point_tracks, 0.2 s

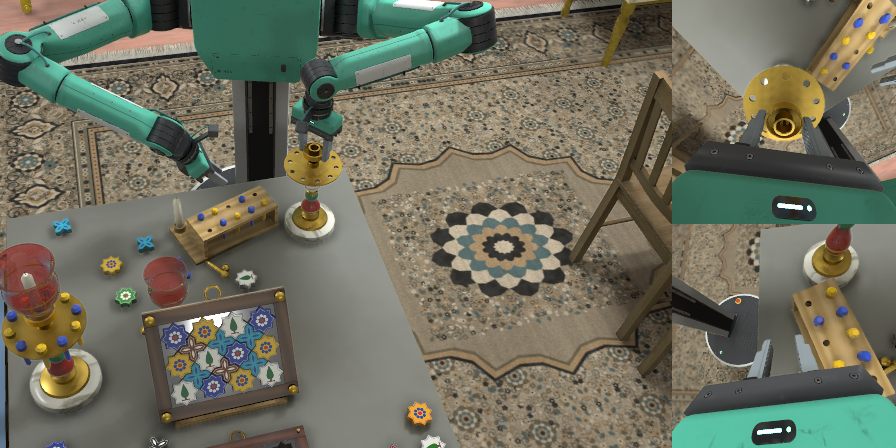R -295 -122 1917, 47 39 79, 41 70 -58, 34. L -51 -173 1793, -8 66 75, -85 -44 30, 52. Base. Camera 2298, 7 -66 -75
0: (188.3, 153.0, 1.822)
1: (214.7, 167.8, 1.933)
2: (221.5, 181.9, 1.902)
10: (316.4, 110.3, 1.703)
11: (300.7, 143.3, 1.804)
12: (326.3, 155.9, 1.782)
base: (0.000, 0.000, 0.000)

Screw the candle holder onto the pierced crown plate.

0: (188.2, 152.9, 1.822)
1: (214.7, 167.7, 1.933)
2: (221.4, 181.9, 1.902)
10: (315.9, 110.3, 1.704)
11: (306.3, 141.2, 1.811)
12: (319.9, 158.2, 1.775)
